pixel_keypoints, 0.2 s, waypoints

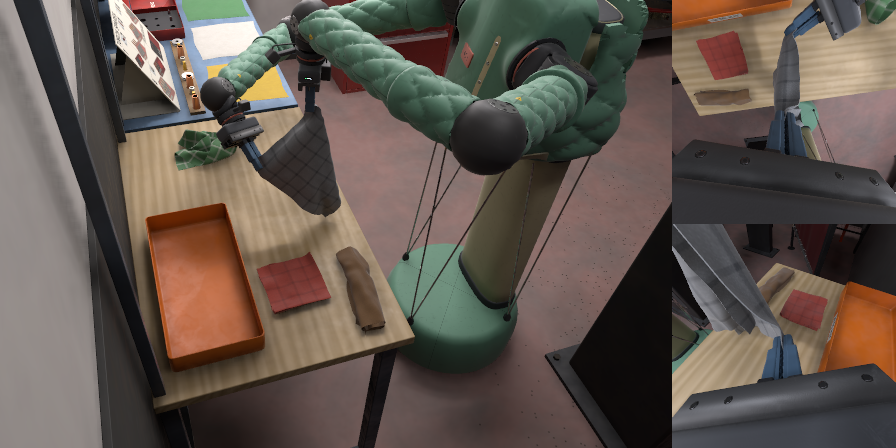R -195 -149 1487, 51 86 -1, -59 34 -73, 2. L -60 -276 1362, -5 69 72, 5 -72 69, 3. Base. Camera 2011, 5 -69 -72

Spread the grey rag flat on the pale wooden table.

R394349477420410485417413488 L477258499477324497476330501 B500500500
